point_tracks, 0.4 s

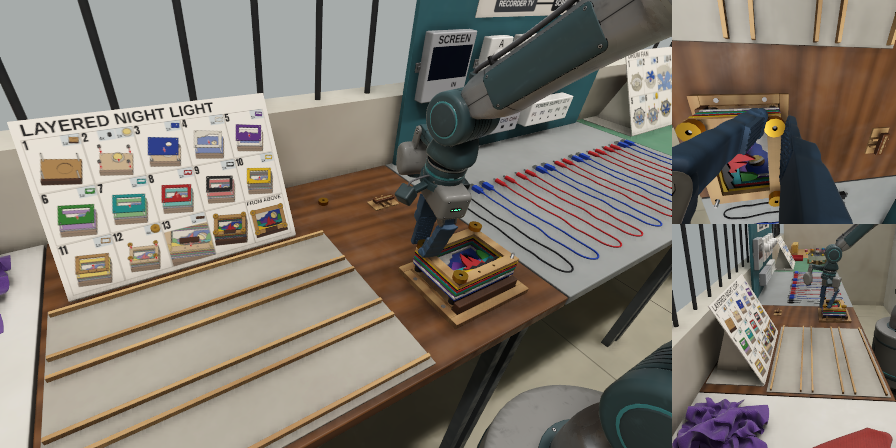R 158 29 691, -7 73 68, -22 -68 70, 22. Base. Camera 503, 5 -81 -59
0: (437.8, 187.0, 0.609)
1: (425.4, 246.8, 0.676)
2: (416.7, 230.6, 0.705)
base: (0.000, 0.000, 0.000)

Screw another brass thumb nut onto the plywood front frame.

0: (434.0, 186.6, 0.610)
1: (423.3, 242.5, 0.684)
2: (428.4, 236.1, 0.696)
